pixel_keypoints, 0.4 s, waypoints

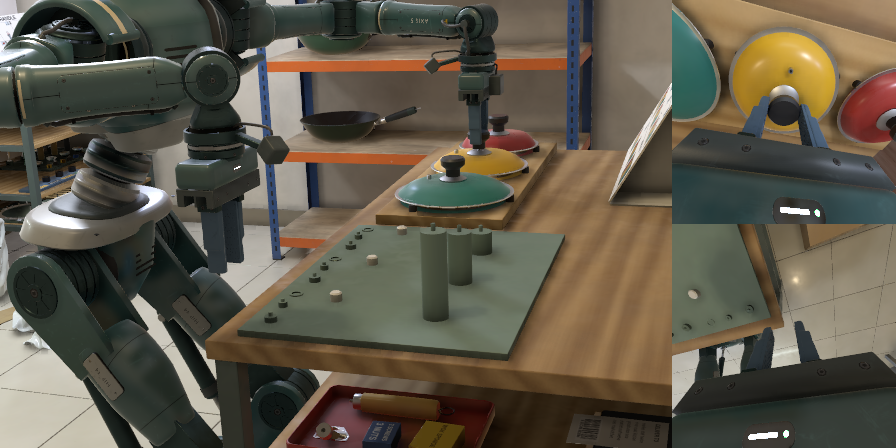R -127 38 1159, 6 96 27, -39 27 -88, 30. L 267 -165 1871, 6 96 27, 37 -27 89, 40. Base. Camera 461, -6 -96 -28

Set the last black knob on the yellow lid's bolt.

R381396500 L640272500653365489629369511
